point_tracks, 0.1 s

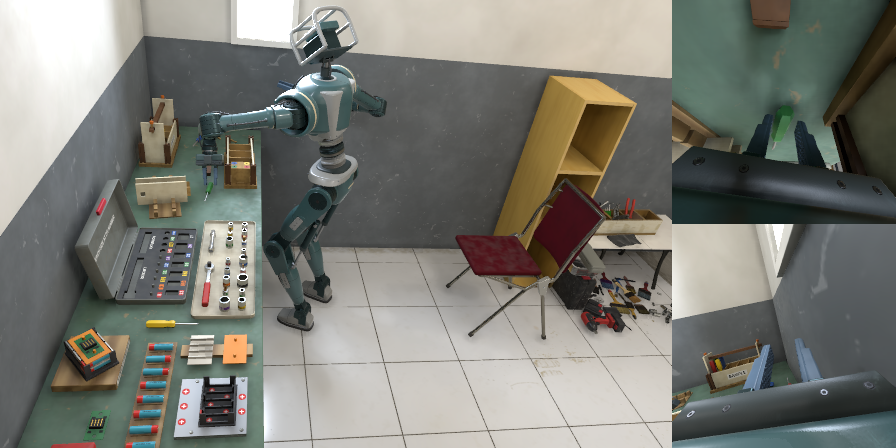R -281 -708 2530, -94 -31 -9, 10 -55 83, 31. L -544 -180 2165, 1 100 7, 100 -1 2, 32. Base. Camera 1143, 11 -82 -56
0: (302.1, 91.2, 2.541)
1: (278.6, 84.7, 2.509)
2: (280.5, 81.6, 2.552)
10: (208.8, 153.6, 2.157)
11: (215.5, 181.4, 2.166)
12: (203.4, 181.5, 2.165)
base: (0.000, 0.000, 0.000)

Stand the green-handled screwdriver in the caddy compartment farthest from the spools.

0: (302.1, 91.2, 2.541)
1: (278.6, 84.8, 2.509)
2: (280.5, 81.6, 2.552)
10: (208.9, 155.3, 2.159)
11: (215.6, 183.1, 2.168)
12: (203.5, 183.2, 2.167)
